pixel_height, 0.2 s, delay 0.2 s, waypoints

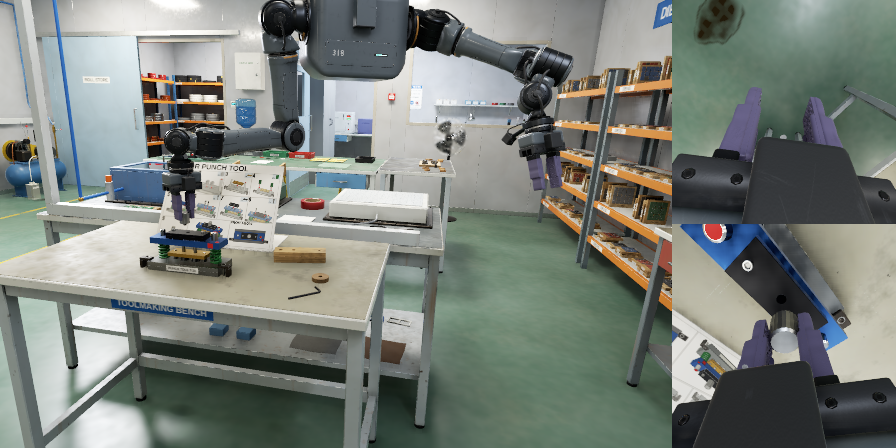R -427 305 1188, -1 100 0, -67 0 -74, 27. L 511 162 1013, 18 95 -26, -93 8 -35, 42. Base. Camera 463, 1 26 97, 100 -2 0

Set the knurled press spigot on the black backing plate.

R186218149500498500473 L546183301 B500500500
